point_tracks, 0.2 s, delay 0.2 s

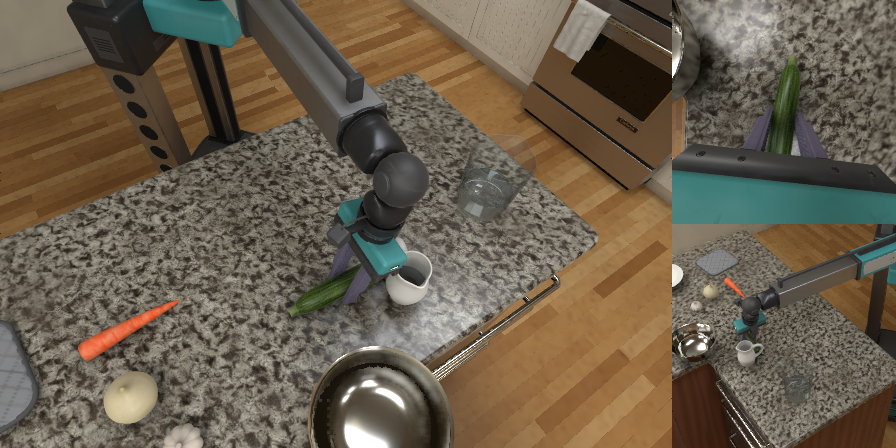R 13 112 718, -27 64 72, -48 -74 47, 41. Camera 683, 2 -54 -84
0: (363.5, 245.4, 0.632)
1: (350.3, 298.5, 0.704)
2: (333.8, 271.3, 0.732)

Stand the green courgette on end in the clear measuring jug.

0: (350.4, 219.7, 0.637)
1: (338.5, 273.4, 0.711)
2: (323.8, 251.5, 0.735)
